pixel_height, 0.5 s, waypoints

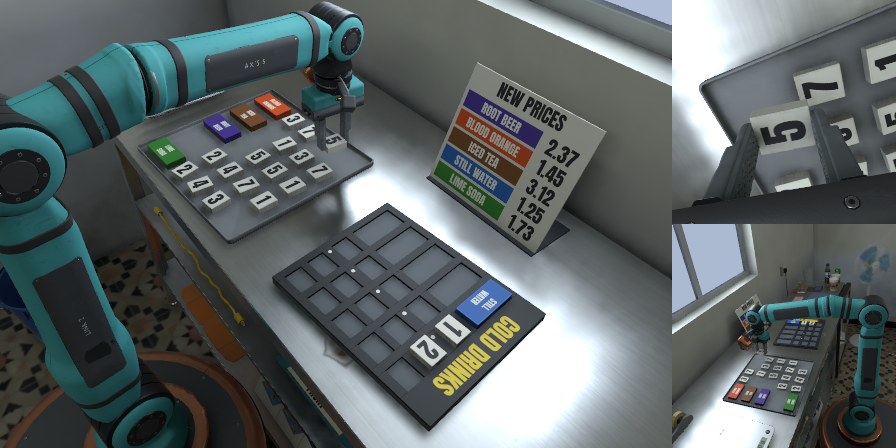R -7 656 901, -1 100 0, -85 0 -52, 43. Camera 730, 0 70 71, 100 0 0

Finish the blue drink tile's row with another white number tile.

R358207076500566500490
